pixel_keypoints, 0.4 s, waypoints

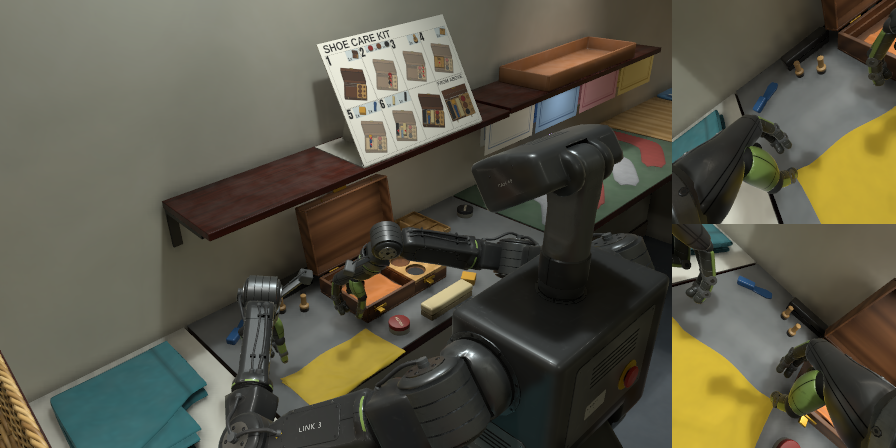R 36 200 1400, 9 92 38, -75 -18 64, 28, tips 15 25 124, 24 68 126, 7 69 125, -10 40 66, -21 39 60. L -122 275 1291, 30 87 38, 54 17 -82, 29, tips 15 -25 125, 24 -68 125, 6 -69 125, -10 -40 66, -22 -39 60. Base. Camera 913, -6 -87 -48

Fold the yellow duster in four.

R509553497520627499508619496t500500500i500501500m500500500r500500500l500500500 L421616497447692495435679499t500500500i500500500m500500500r500500499l500500500 B500500500
